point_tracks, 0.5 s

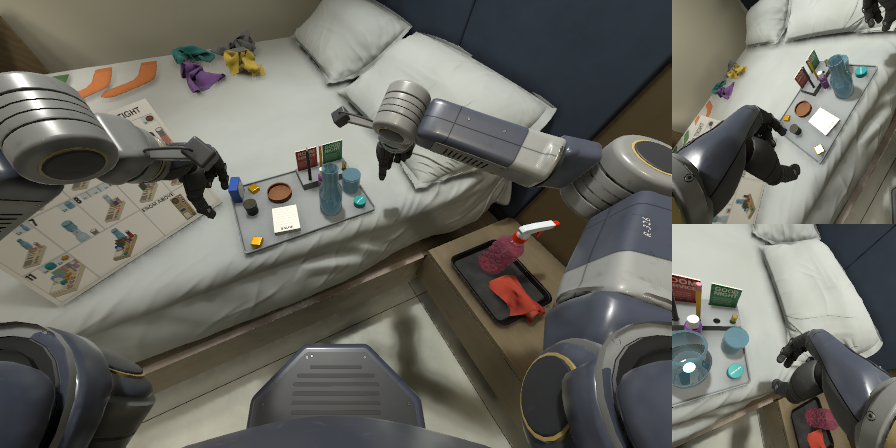R 116 -133 593, 0 58 81, 30 -77 56, 26, tips 14 26 124, 23 67 125, 6 67 125, -10 41 66, -21 39 60. L -215 -49 440, 0 58 82, -9 81 -57, 34, tips 15 -12 124, 15 -79 125, 6 -43 74, -10 -41 66, -21 -39 59. Base. Head 0 54. Camera 757, 0 -58 -81
0: (392.1, 123.1, 0.495)
1: (381.0, 174.6, 0.580)
2: (384.7, 162.4, 0.605)
3: (0.014, 0.026, 0.124)
4: (0.023, 0.067, 0.125)
5: (0.006, 0.067, 0.125)
6: (-0.010, 0.041, 0.066)
7: (-0.021, 0.039, 0.060)
10: (181.9, 138.4, 0.342)
11: (210.5, 207.2, 0.425)
12: (221.5, 184.7, 0.456)
13: (0.015, -0.012, 0.124)
14: (0.015, -0.079, 0.125)
15: (0.006, -0.043, 0.074)
16: (-0.010, -0.041, 0.066)
17: (-0.021, -0.039, 0.059)
base: (0.000, 0.000, 0.000)
head: (-0.001, 0.950)

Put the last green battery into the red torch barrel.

0: (357.5, 118.7, 0.589)
1: (351.2, 163.1, 0.675)
2: (357.1, 153.3, 0.699)
3: (0.015, 0.026, 0.124)
10: (181.7, 138.5, 0.342)
11: (210.5, 206.8, 0.425)
12: (221.2, 185.2, 0.455)
13: (0.015, -0.014, 0.124)
15: (0.006, -0.043, 0.075)
16: (-0.010, -0.040, 0.066)
17: (-0.021, -0.038, 0.059)
